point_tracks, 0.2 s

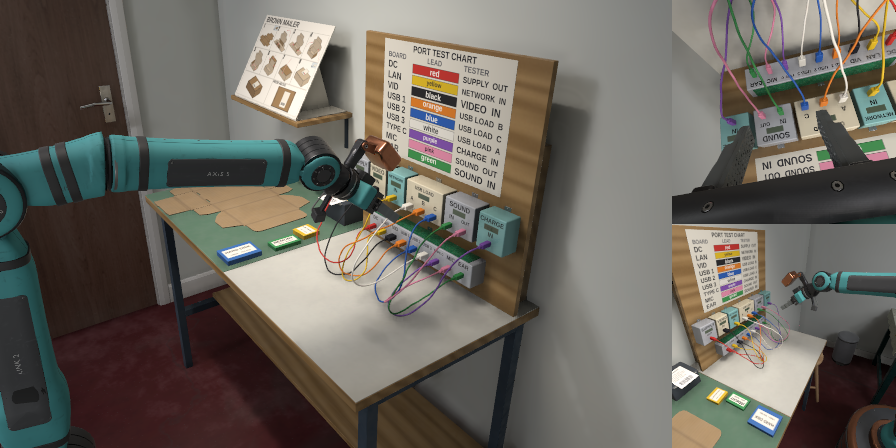R 100 -29 1227, 63 39 67, -57 -36 74, 66. Base. Camera 781, -1 -90 -44
0: (347.2, 185.8, 1.147)
1: (393.7, 216.4, 1.196)
2: (368.8, 203.1, 1.259)
base: (0.000, 0.000, 0.000)

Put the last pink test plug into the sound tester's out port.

0: (326.7, 181.8, 1.138)
1: (375.1, 213.0, 1.185)
2: (350.0, 199.4, 1.252)
